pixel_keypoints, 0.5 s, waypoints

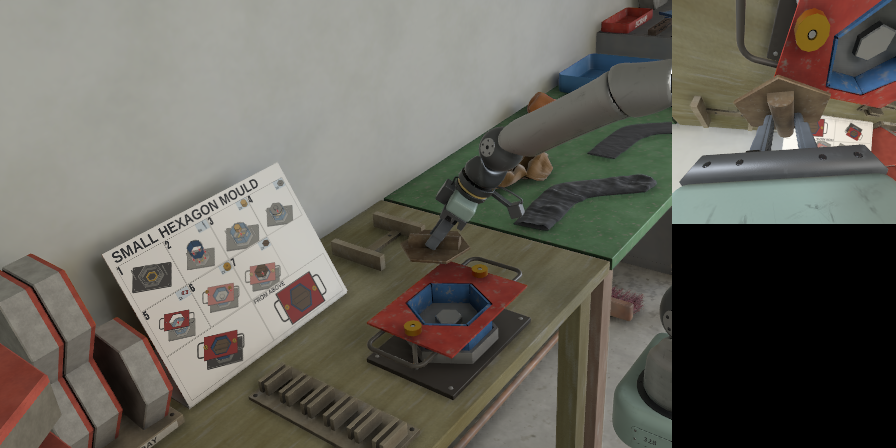R 188 25 1450, -44 70 57, -31 47 -82, 29. Base. Camera 1660, -11 -88 -46

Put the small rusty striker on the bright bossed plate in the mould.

R634449480598526454607541458 B500500500
